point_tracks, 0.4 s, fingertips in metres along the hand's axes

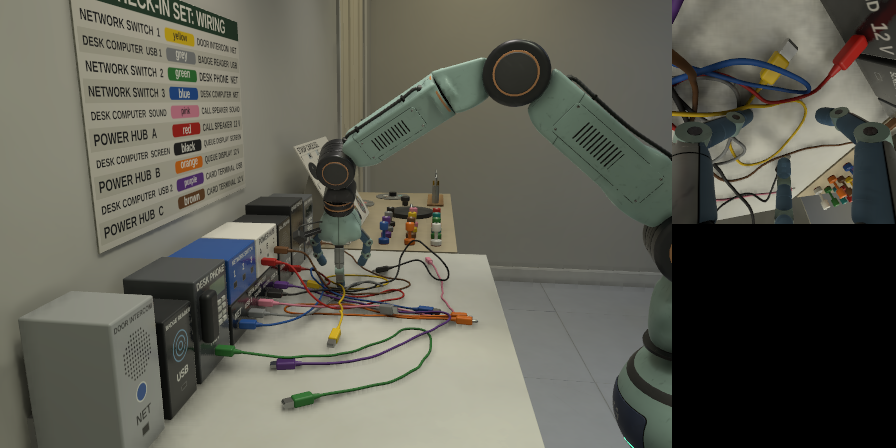R 12 93 1158, 4 82 58, 5 -58 81, 79, tips 0 -47 147, 41 24 146, -41 24 147. Base. Camera 381, -1 -98 -22
0: (338.6, 220.3, 1.089)
1: (339.6, 281.7, 1.117)
2: (341.6, 251.8, 1.198)
3 thumb: (0.000, -0.047, 0.147)
4 index: (0.041, 0.024, 0.146)
5 middle: (-0.041, 0.024, 0.147)
base: (0.000, 0.000, 0.000)

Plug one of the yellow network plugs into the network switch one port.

0: (344.9, 220.6, 1.091)
1: (345.9, 282.0, 1.119)
2: (347.4, 251.8, 1.201)
3 thumb: (0.000, -0.048, 0.147)
4 index: (0.042, 0.024, 0.146)
